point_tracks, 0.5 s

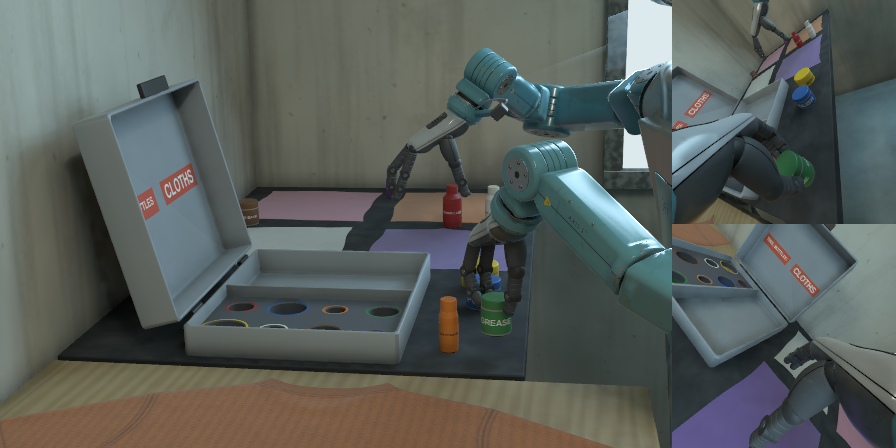R 161 -55 1819, 3 97 25, -100 4 -2, 96, tips 15 -12 123, 21 106 124, 4 106 125. L 212 100 1411, 4 97 25, 48 21 -85, 33, tips 15 -21 124, 21 -69 125, 4 -69 125. Base. Camera 540, -3 -97 -25
0: (428.6, 121.0, 1.788)
1: (463.2, 189.4, 1.820)
2: (395.4, 192.0, 1.818)
3: (0.015, -0.012, 0.123)
4: (0.021, 0.106, 0.124)
5: (0.004, 0.106, 0.125)
10: (495.5, 210.9, 1.381)
11: (507.6, 304.3, 1.388)
12: (483.3, 293.5, 1.434)
13: (0.015, -0.021, 0.124)
14: (0.021, -0.069, 0.125)
15: (0.004, -0.069, 0.125)
base: (0.000, 0.000, 0.000)

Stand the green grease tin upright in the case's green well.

10: (466.1, 153.5, 1.388)
11: (475.2, 245.3, 1.402)
12: (458.3, 238.9, 1.435)
13: (0.016, -0.034, 0.121)
14: (0.020, -0.060, 0.123)
15: (0.004, -0.065, 0.124)
